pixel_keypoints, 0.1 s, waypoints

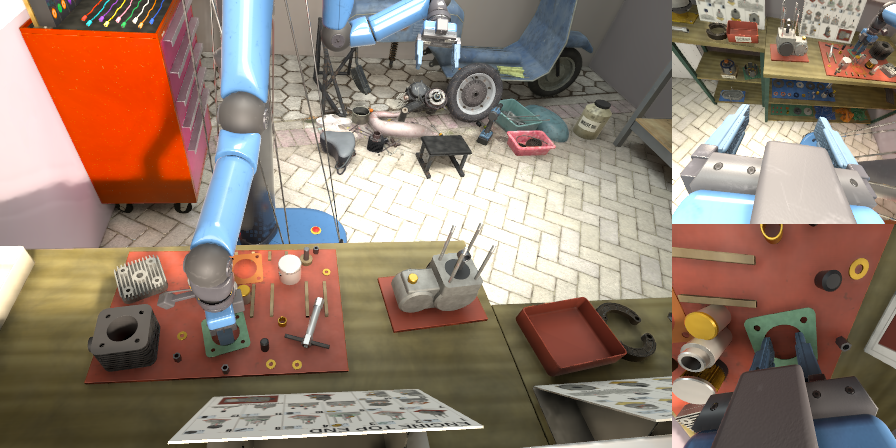R -232 222 837, -7 68 73, 34 70 -63, 33. L 288 -454 1145, -8 98 -18, -100 -8 -3, 94. Base. Camera 803, 8 -68 -72

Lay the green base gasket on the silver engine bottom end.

R381603486386633490390670484 L600206500 B500500500
